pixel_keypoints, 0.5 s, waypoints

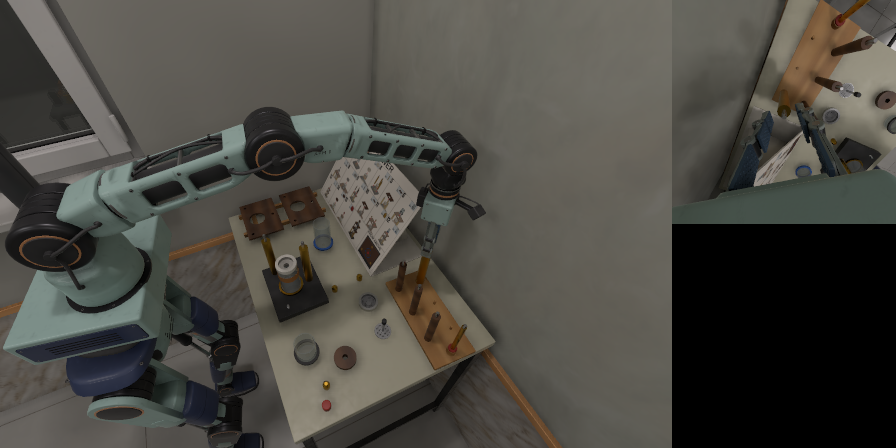R 242 49 857, 4 67 74, -45 68 -59, 42. Base. Camera 874, -4 -67 -74

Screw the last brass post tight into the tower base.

R598494535592527531587553533 B500500500
